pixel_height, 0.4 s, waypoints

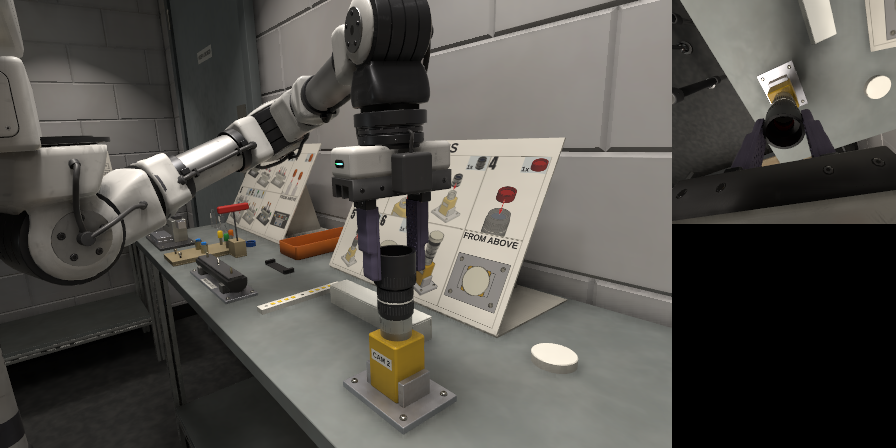R 54 134 400, 1 100 0, 91 -1 42, 43. Base. Camera 289, -1 22 98, 100 6 0

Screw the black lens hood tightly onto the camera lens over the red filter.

R393261155502612500490 B500500500
